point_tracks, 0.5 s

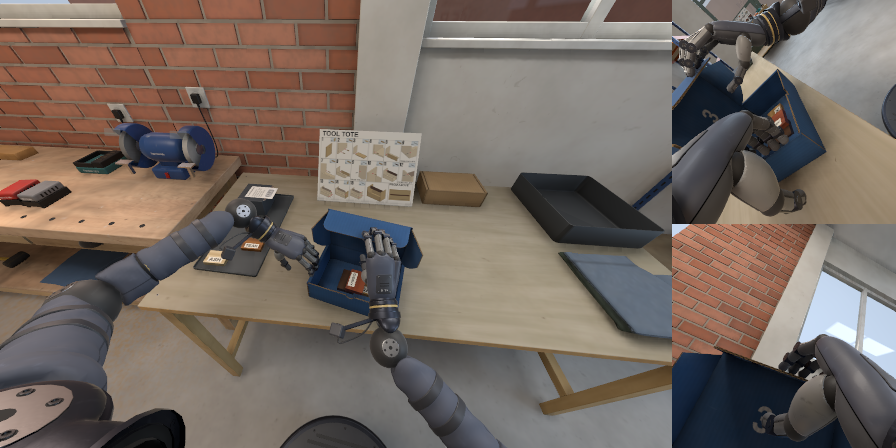R 73 55 559, -12 -48 87, 9 -88 -47, 57, tips 15 10 124, 21 79 125, 4 84 125, -12 85 122, -29 82 110. L -105 129 643, 18 70 69, -94 -9 34, 61, tips 15 -9 125, 22 -85 125, 4 -84 125, -12 -85 122, -28 -87 109. Base. Head 11 43. Camera 616, 0 -73 -68
0: (378.5, 278.7, 0.455)
1: (362.1, 257.6, 0.577)
2: (366.8, 231.9, 0.541)
3: (0.015, 0.010, 0.124)
4: (0.021, 0.079, 0.125)
5: (0.004, 0.084, 0.125)
6: (-0.012, 0.085, 0.122)
7: (-0.029, 0.082, 0.110)
10: (284.2, 241.2, 0.560)
11: (286.4, 265.8, 0.657)
12: (311.2, 270.2, 0.629)
13: (0.015, -0.009, 0.125)
14: (0.022, -0.085, 0.125)
15: (0.004, -0.084, 0.125)
16: (-0.012, -0.085, 0.122)
17: (-0.028, -0.087, 0.109)
base: (0.000, 0.000, 0.000)
head: (0.200, 0.751)

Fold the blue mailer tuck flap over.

0: (379.0, 277.6, 0.452)
1: (362.2, 258.2, 0.575)
2: (367.4, 231.3, 0.540)
3: (0.015, 0.009, 0.124)
4: (0.021, 0.084, 0.125)
5: (0.004, 0.084, 0.126)
6: (-0.013, 0.083, 0.122)
7: (-0.029, 0.085, 0.110)
10: (285.5, 243.1, 0.564)
11: (286.7, 267.1, 0.661)
12: (311.1, 271.8, 0.635)
14: (0.022, -0.082, 0.126)
15: (0.004, -0.085, 0.125)
